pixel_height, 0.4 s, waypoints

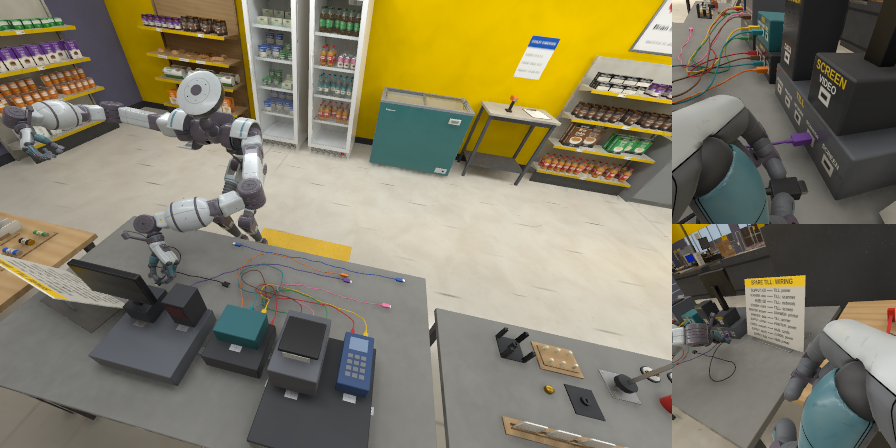R -1286 706 1147, 76 65 7, 9 0 -100, 10, tips 24 36 133, 26 80 135, 9 54 92. L -653 966 638, -13 80 -59, -97 3 25, 6, tips 24 -38 133, 27 -73 136, 9 -56 78. Base. Camera 1013, 6 67 74, 100 -9 0

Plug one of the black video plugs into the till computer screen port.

R058155307500500500501t500500500i500501500m500500500 L164290029503481496494t503478489i505522486m500501501 B500500500
